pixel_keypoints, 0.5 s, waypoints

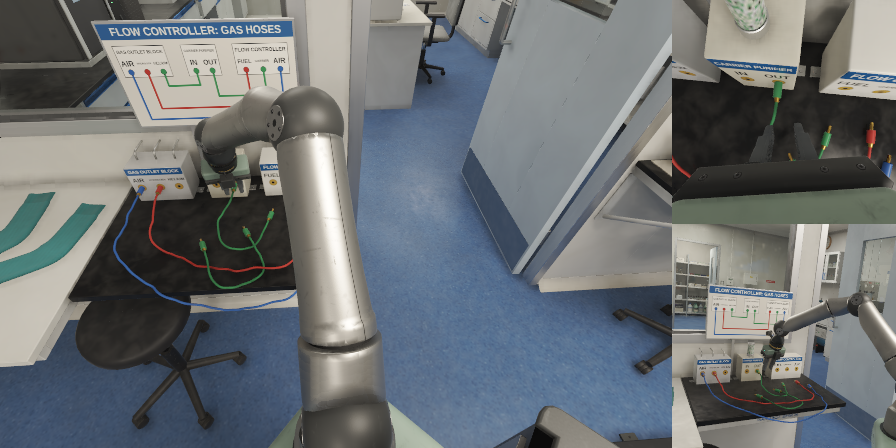R -286 -98 900, -9 42 90, 97 -18 18, 28. Base. Camera 675, 0 -70 -71

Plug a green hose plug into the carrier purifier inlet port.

R407457440401500435417488448 B500500500
